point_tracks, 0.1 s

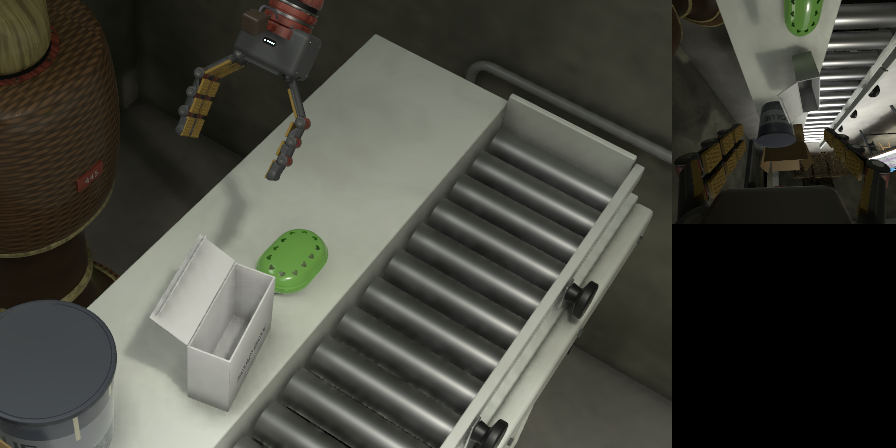R -135 -90 1419, -42 90 15, 84 45 -30, 120. Camera 1316, 10 -64 -76
0: (267.1, 66.0, 1.401)
1: (184.6, 129.4, 1.441)
2: (274.0, 176.2, 1.398)

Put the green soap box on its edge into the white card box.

0: (283.7, 75.6, 1.444)
1: (205.0, 139.2, 1.485)
2: (295.6, 182.4, 1.449)
